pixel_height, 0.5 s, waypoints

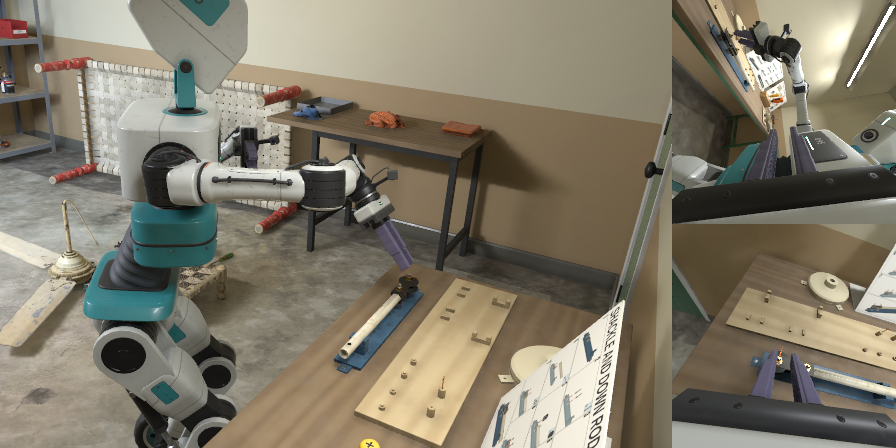R 205 603 1242, 57 75 -33, -39 -10 -92, 24. L -194 462 1507, 22 0 -98, -1 -100 0, 24. Base. Camera 701, 2 38 92, 100 -6 0

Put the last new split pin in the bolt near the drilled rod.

R414277115430414534501 L252162240 B500500500
